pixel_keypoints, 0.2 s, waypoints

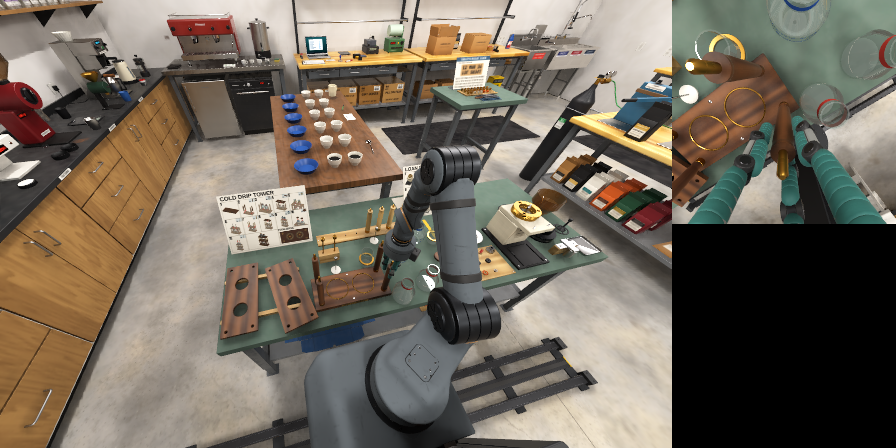R 214 183 885, 0 67 74, 93 -27 25, 32. Base. Camera 952, 0 -68 -73

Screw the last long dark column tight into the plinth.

R559541502548575491557560510 B500500500
